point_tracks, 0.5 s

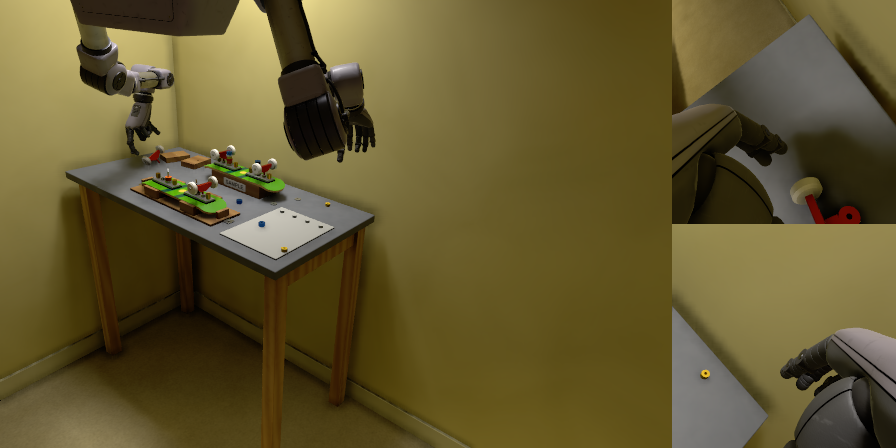R 30 -190 1212, -8 90 43, 33 -38 87, 96, tips 15 -12 123, 26 105 124, 5 106 125, -16 106 122, -40 102 103. L -672 -292 1616, 17 70 69, 44 -68 58, 96, tips 15 12 123, 26 -106 124, 5 -106 125, -11 -40 66, -27 -38 59. Base. Camera 1348, 8 -90 -43
0: (350.8, 105.7, 1.161)
1: (339.3, 156.9, 1.162)
2: (352.8, 146.3, 1.262)
3: (0.015, -0.012, 0.123)
4: (0.026, 0.105, 0.124)
5: (0.005, 0.106, 0.125)
6: (-0.016, 0.106, 0.122)
7: (-0.040, 0.102, 0.103)
10: (128.9, 110.9, 1.533)
11: (156.1, 131.2, 1.650)
12: (133.6, 150.1, 1.582)
13: (0.015, 0.012, 0.123)
14: (0.026, -0.106, 0.124)
15: (0.005, -0.106, 0.125)
16: (-0.011, -0.040, 0.066)
17: (-0.027, -0.038, 0.059)
base: (0.000, 0.000, 0.000)

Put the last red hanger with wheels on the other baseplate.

10: (132.9, 118.2, 1.552)
11: (159.3, 137.8, 1.669)
12: (137.1, 156.6, 1.601)
15: (0.005, -0.107, 0.125)
